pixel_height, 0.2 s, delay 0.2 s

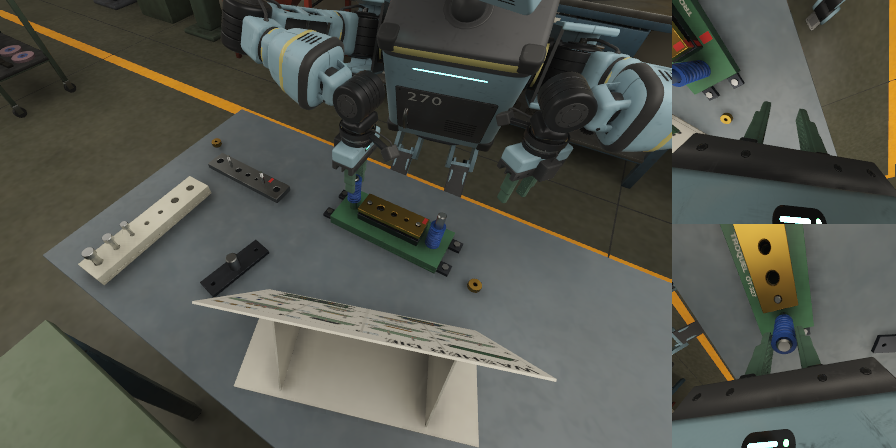R 33 540 535, -1 100 0, -54 0 -84, 31. L 357 519 476, 0 100 0, 94 0 34, 37. Base. Camera 650, -1 79 61, 100 2 0

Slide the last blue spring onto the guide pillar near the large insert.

R354190081500500500469 L512192131 B500500500
